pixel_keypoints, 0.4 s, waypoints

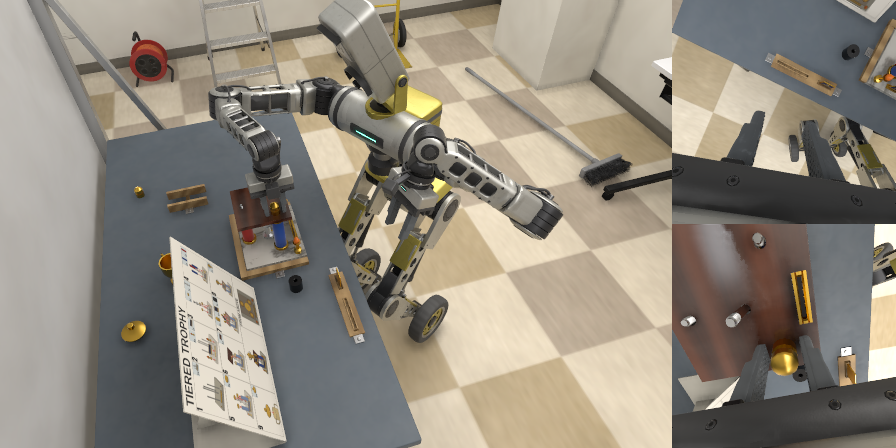R -161 -40 1332, 4 68 73, 95 -25 18, 34. L 134 6 1101, -22 76 60, -48 -63 61, 42. Base. Camera 1106, -4 -68 -73

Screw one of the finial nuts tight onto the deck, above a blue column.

R432425500434478502442474498 L577435500 B500500500
